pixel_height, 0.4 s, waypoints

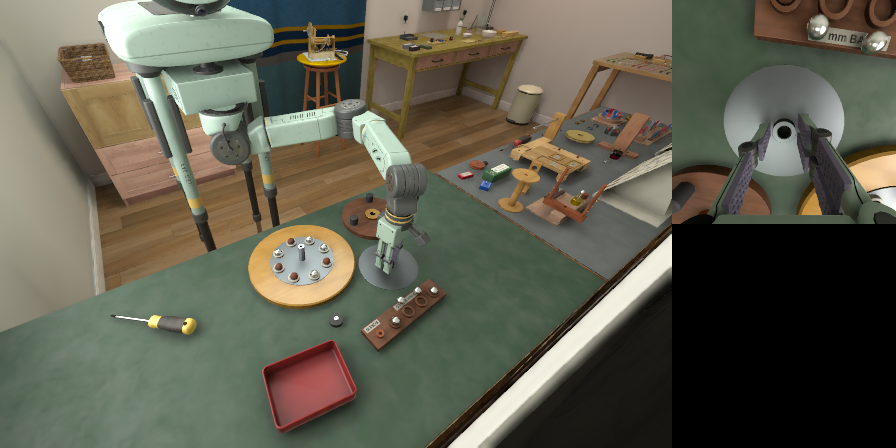R 151 596 526, 0 100 0, -71 0 -70, 34. Base. Camera 619, 1 67 74, 100 -2 0

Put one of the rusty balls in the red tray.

R385248065500483500500 B500500500
